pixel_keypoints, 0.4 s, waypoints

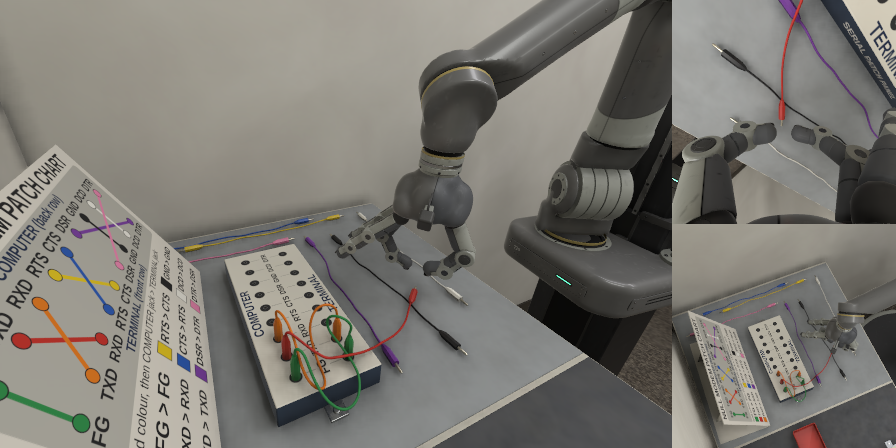R 137 76 568, -6 87 49, -91 -25 32, 17, tips 0 -21 158, 30 125 157, 0 19 160, -30 125 157. Base. Camera 1213, 1 -89 -46

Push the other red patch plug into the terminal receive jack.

R588510519586605518564595517t500500500i500500500m500499500r500499500 B500500500
